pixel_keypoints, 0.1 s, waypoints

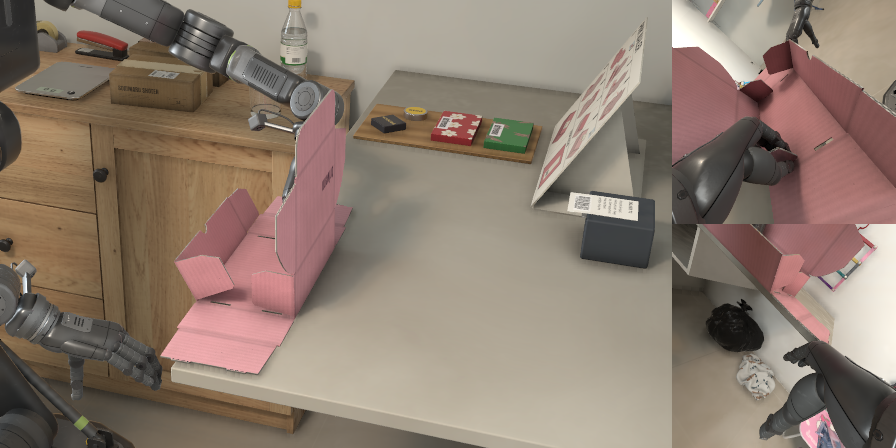R -317 229 1512, 23 85 47, 97 -24 -3, 96, tips 15 -12 123, 21 101 126, 4 106 125, -13 107 122, -28 104 102. L -58 20 1753, 5 90 43, 21 -43 88, 0, tips 15 -40 124, 21 -53 124, 4 -52 125, -13 -52 121, -25 -51 109. Base. Camera 1680, 4 -89 -46

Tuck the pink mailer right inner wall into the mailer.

R259641501248755501324727501t500500500i500504499m500500500r500500500l500500500 L461433507465527507462535507t502483494i500507498m500505498r500501500l497501500
